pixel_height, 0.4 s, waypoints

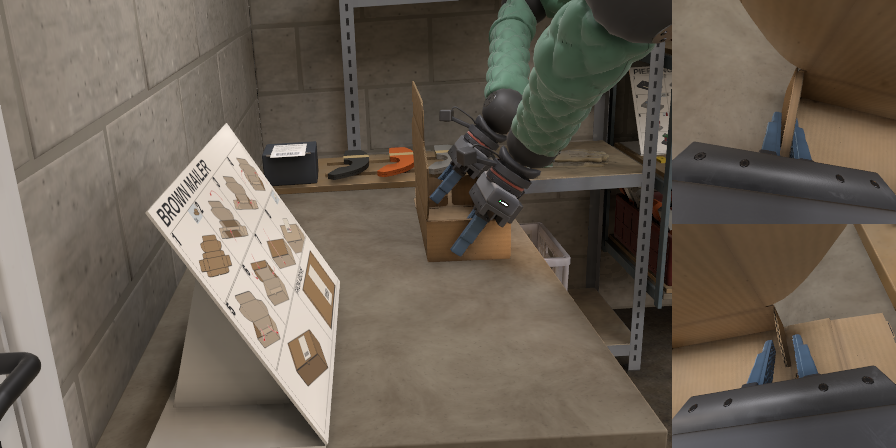R 173 431 1418, -66 75 0, 0 0 100, 26. L 174 437 1137, -58 81 1, 3 0 100, 9. Base. Camera 463, -2 32 95, 100 6 0

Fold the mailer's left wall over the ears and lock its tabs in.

R442163087500501476474 L460248027500499500491 B500500500
